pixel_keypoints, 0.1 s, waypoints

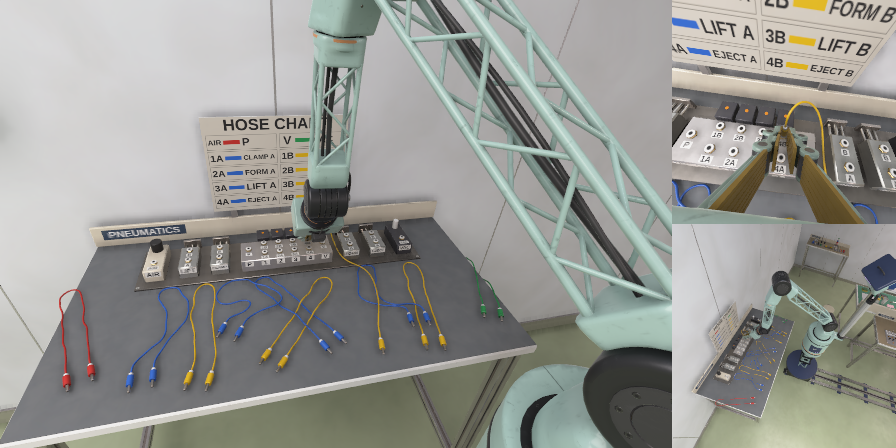R -86 31 1087, -19 26 95, 97 -9 22, 12. Base. Camera 721, 5 -83 -56

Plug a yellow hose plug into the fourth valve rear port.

R476502506468518506474517503 B500501500
